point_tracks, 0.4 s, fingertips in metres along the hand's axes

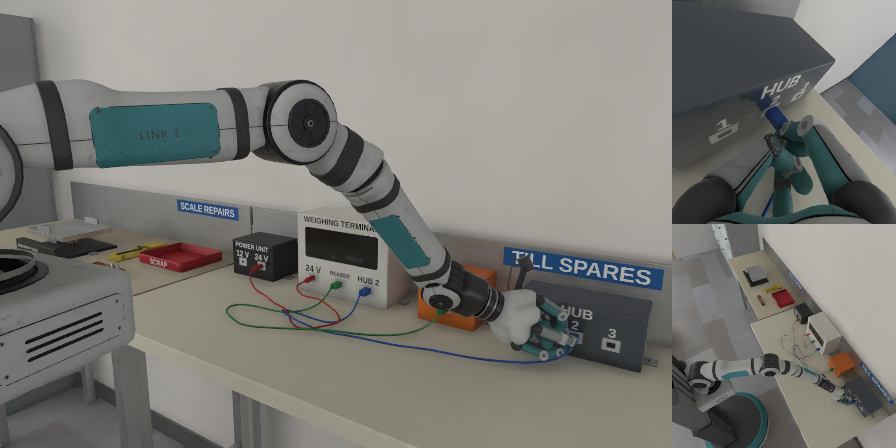R 411 206 899, 90 41 13, -17 62 -76, 18, tips 0 31 93, -8 1 129, 7 3 143, -10 7 146, 17 7 110. Base. Camera 438, 0 -98 -21
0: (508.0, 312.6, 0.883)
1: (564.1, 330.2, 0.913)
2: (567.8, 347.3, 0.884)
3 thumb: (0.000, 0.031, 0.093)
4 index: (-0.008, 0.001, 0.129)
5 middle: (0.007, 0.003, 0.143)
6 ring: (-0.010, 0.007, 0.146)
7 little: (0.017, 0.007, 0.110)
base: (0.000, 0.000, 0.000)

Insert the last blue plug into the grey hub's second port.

0: (507.7, 310.3, 0.888)
1: (564.1, 330.9, 0.913)
2: (566.5, 341.7, 0.894)
3 thumb: (0.000, 0.028, 0.101)
4 index: (-0.019, 0.006, 0.114)
5 middle: (0.001, 0.005, 0.141)
6 ring: (-0.001, 0.001, 0.141)
7 little: (0.019, 0.006, 0.110)
base: (0.000, 0.000, -0.001)
